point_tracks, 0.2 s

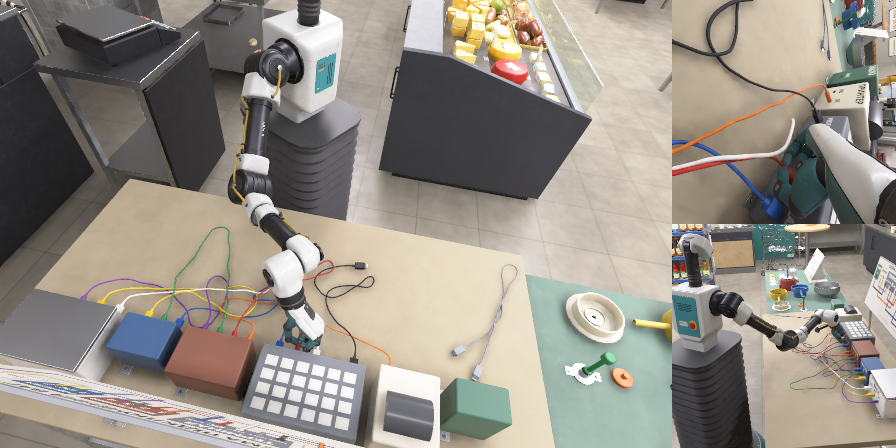R -93 302 886, -37 86 34, 93 35 12, 0, tips 18 38 106, 19 53 109, 7 45 63, -10 43 56, -22 42 51. Base. Camera 910, 7 -65 -75
0: (314.1, 308.1, 0.845)
1: (293.0, 345.3, 0.885)
2: (300.8, 347.8, 0.888)
3: (0.018, 0.038, 0.106)
4: (0.019, 0.053, 0.109)
5: (0.007, 0.045, 0.063)
6: (-0.010, 0.043, 0.056)
7: (-0.022, 0.042, 0.051)
base: (0.000, 0.000, 0.000)

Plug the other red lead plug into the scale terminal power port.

0: (314.4, 306.8, 0.848)
1: (293.3, 344.0, 0.888)
2: (301.0, 346.6, 0.890)
3: (0.019, 0.049, 0.100)
4: (0.022, 0.040, 0.100)
5: (0.007, 0.045, 0.062)
7: (-0.021, 0.041, 0.052)
base: (0.000, -0.001, -0.001)
